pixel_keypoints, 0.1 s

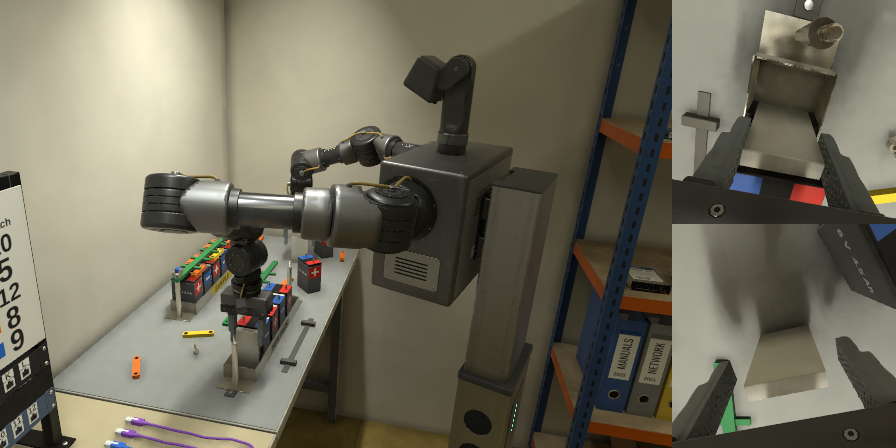R -128 61 1815, -5 94 34, 100 3 5, 85. L -208 268 1213, -5 94 34, -98 -11 18, 56. Base. Camera 749, 5 -94 -33

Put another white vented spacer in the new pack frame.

R464476500453524501473525500 L411601501394665501428674500 B500500500
